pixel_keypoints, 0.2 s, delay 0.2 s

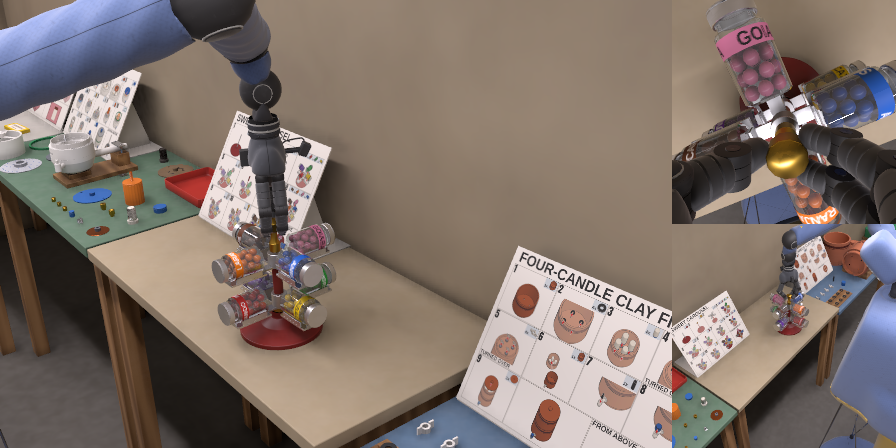R -123 -3 1635, 5 92 40, 16 39 -91, 20, tips 0 -22 176, 15 20 177, -15 20 177. Base. Camera 899, -5 -91 -41

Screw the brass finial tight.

R433409499441492494433499505t500521491i500483494m500483494 B500500500
